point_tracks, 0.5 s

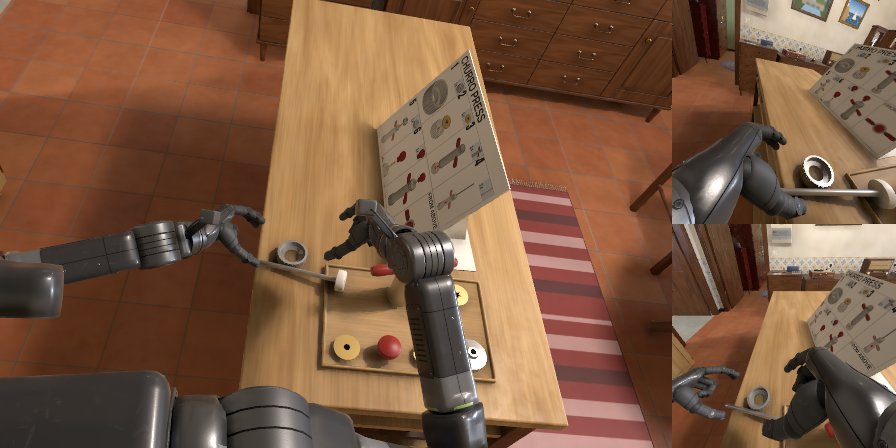R 5 19 916, -69 30 66, 28 -72 63, 52, tips 15 1 125, 15 93 126, 7 43 75, -10 40 66, -21 39 59. L -157 33 1019, 65 45 62, 3 79 -61, 82, tips 15 2 124, 23 -95 126, 6 -95 125, -10 -40 66, -21 -39 60. Base. Camera 888, 17 -61 -78
0: (389.8, 212.4, 0.838)
1: (331.6, 249.1, 0.894)
2: (343.2, 218.8, 0.939)
3: (0.015, 0.001, 0.125)
4: (0.015, 0.093, 0.126)
5: (0.007, 0.043, 0.075)
6: (-0.010, 0.040, 0.066)
7: (-0.021, 0.039, 0.059)
10: (205.2, 211.2, 0.945)
11: (252.7, 261.5, 0.988)
12: (255.8, 219.2, 1.050)
13: (0.015, 0.002, 0.124)
14: (0.023, -0.095, 0.126)
15: (0.006, -0.095, 0.125)
16: (-0.010, -0.040, 0.066)
17: (-0.021, -0.039, 0.060)
base: (0.000, 0.000, 0.000)

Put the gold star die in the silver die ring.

0: (479.1, 231.3, 0.793)
1: (412.0, 266.8, 0.852)
2: (420.8, 236.1, 0.895)
3: (0.015, 0.004, 0.124)
4: (0.015, 0.090, 0.126)
6: (-0.010, 0.040, 0.067)
7: (-0.021, 0.039, 0.060)
10: (205.1, 211.6, 0.945)
11: (252.6, 262.0, 0.988)
12: (255.7, 219.5, 1.051)
